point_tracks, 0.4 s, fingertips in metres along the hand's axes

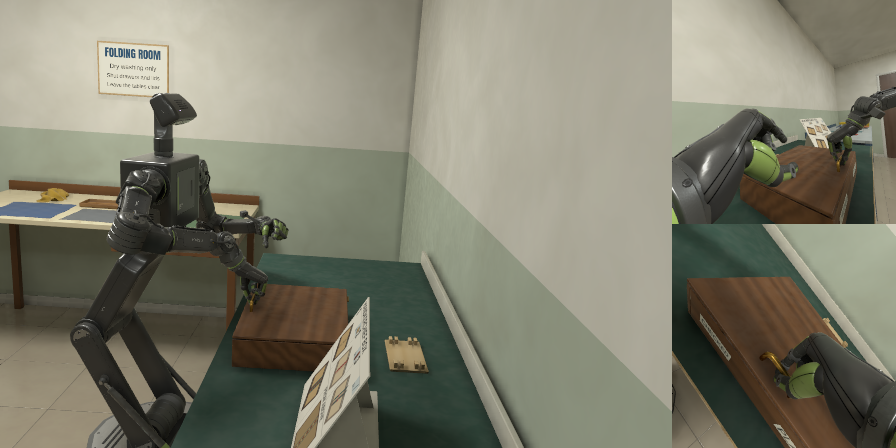R -256 240 1807, -5 97 23, 92 -4 39, 0, tips 17 42 124, 20 52 125, 7 45 63, -10 43 56, -22 42 51. L -233 60 2076, -1 63 -77, -63 59 50, 21, tips 15 -22 124, 15 -72 125, 6 -44 75, -10 -40 66, -21 -39 59. Base. Camera 777, 6 -97 -23
0: (253.2, 263.2, 1.780)
1: (249.2, 300.5, 1.803)
2: (255.5, 299.9, 1.811)
3 thumb: (0.017, 0.042, 0.124)
4 index: (0.020, 0.052, 0.125)
5 middle: (0.007, 0.045, 0.063)
6 ring: (-0.010, 0.043, 0.056)
7 little: (-0.022, 0.042, 0.051)
10: (273.0, 218.7, 2.169)
11: (266.4, 243.1, 2.086)
12: (273.1, 236.4, 2.065)
13 thumb: (0.015, -0.022, 0.124)
14 index: (0.015, -0.072, 0.125)
15 middle: (0.006, -0.044, 0.075)
16 ring: (-0.010, -0.040, 0.066)
17 little: (-0.021, -0.039, 0.059)
base: (0.000, 0.000, 0.000)

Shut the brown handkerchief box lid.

0: (253.4, 262.8, 1.780)
1: (249.4, 300.1, 1.804)
2: (255.8, 299.5, 1.812)
3 thumb: (0.017, 0.060, 0.116)
4 index: (0.020, 0.037, 0.117)
6 ring: (-0.010, 0.044, 0.056)
7 little: (-0.021, 0.042, 0.051)
10: (273.2, 218.9, 2.168)
11: (266.7, 243.4, 2.086)
12: (273.3, 236.7, 2.065)
